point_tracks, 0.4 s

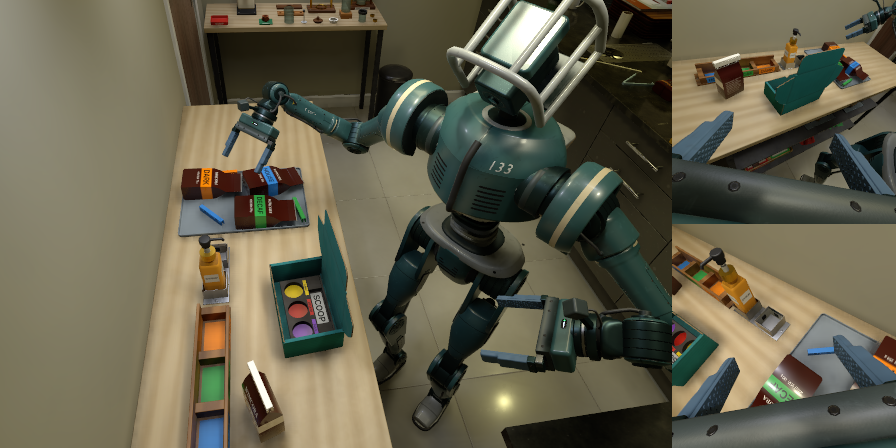R -262 -177 1225, -45 89 6, -83 -45 32, 107. L 276 177 749, -79 5 61, 45 -62 64, 110. Base. Camera 997, 5 -70 -72
0: (260.4, 121.0, 1.217)
1: (259.0, 168.9, 1.204)
2: (224.4, 150.8, 1.245)
10: (575.3, 334.1, 0.675)
11: (504.2, 298.7, 0.790)
12: (487.5, 357.7, 0.707)
base: (0.000, 0.000, 0.000)

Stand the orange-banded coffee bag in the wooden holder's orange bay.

0: (251.8, 125.8, 1.264)
1: (239.3, 170.7, 1.253)
2: (217.2, 147.6, 1.315)
